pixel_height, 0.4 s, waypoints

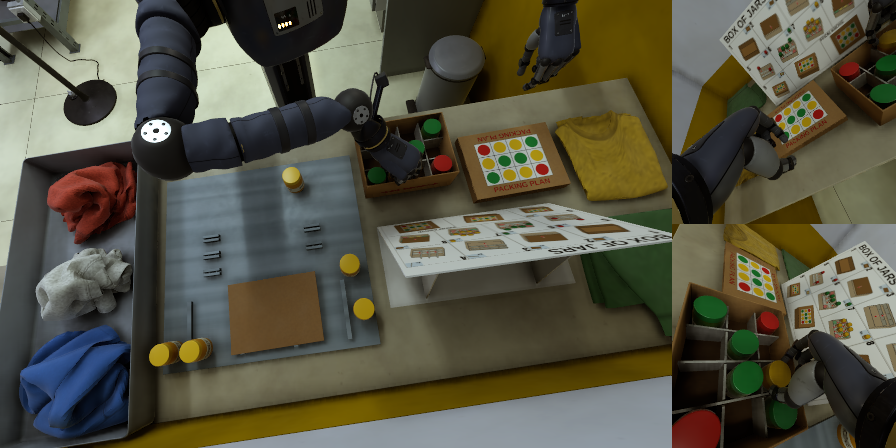R 111 661 316, 4 100 -1, 92 -4 -40, 25, tips 15 18 124, 15 72 125, 6 45 63, -10 43 56, -22 42 51. L 383 580 495, 0 100 0, -16 0 99, 13, tips 15 -27 124, 15 -66 125, 7 -44 74, -10 -40 66, -22 -39 59. Base. Camera 733, -5 96 28, 100 6 0

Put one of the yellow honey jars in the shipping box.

R399167092500499500510t500491500i500510500m500499503r500499502l501499501 L524077153t500500500i499500500m500500500r500500500l500500500 B500500500
